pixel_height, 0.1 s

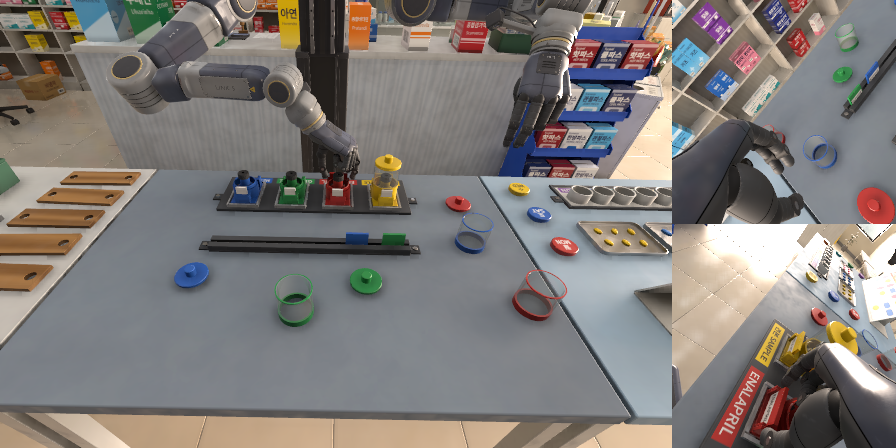R 14 393 662, 0 100 1, 100 0 -3, 33, tips 16 14 124, 15 80 126, 7 43 70, -10 41 60, -22 40 54. L 336 242 558, 0 100 0, 36 0 93, 29, tips 15 -25 125, 23 -69 126, 6 -69 125, -10 -40 66, -21 -39 60. Base. Camera 445, 1 64 77, 100 -2 0

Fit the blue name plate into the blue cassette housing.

R338173052500500500499t500500500i500500500m500501504r500500503l500500503 L512134202t500500500i500500500m500500500r500500499l500500500 B500500500
